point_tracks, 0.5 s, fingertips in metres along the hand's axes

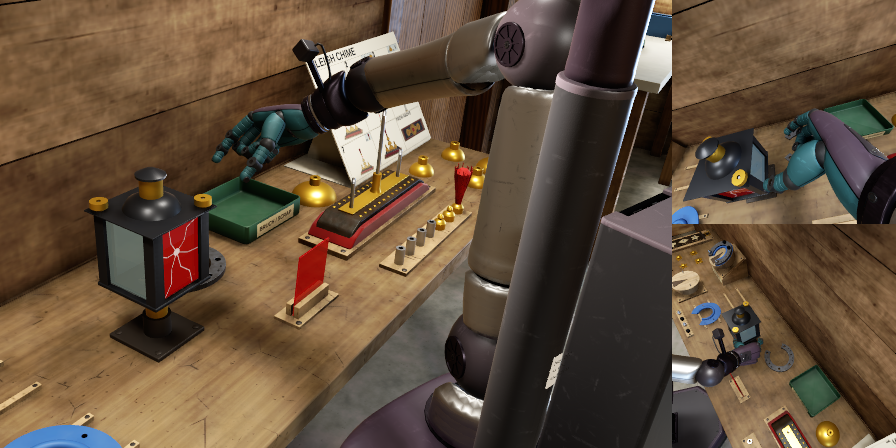R -154 -90 1047, -65 75 -13, -56 -35 75, 54, tips 15 -2 125, 15 90 126, 6 44 75, -10 40 66, -21 39 60. Camera 665, 8 -88 -46
0: (284.4, 103.5, 1.063)
1: (243.1, 169.9, 1.020)
2: (220.4, 155.4, 1.075)
3 thumb: (0.015, -0.002, 0.125)
4 index: (0.015, 0.090, 0.126)
5 middle: (0.006, 0.044, 0.075)
6 ring: (-0.010, 0.040, 0.066)
7 little: (-0.021, 0.039, 0.060)

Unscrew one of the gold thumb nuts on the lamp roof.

0: (254.4, 87.2, 0.981)
1: (220.6, 168.4, 0.982)
2: (213.1, 158.2, 1.023)
3 thumb: (0.015, 0.015, 0.125)
4 index: (0.015, 0.073, 0.126)
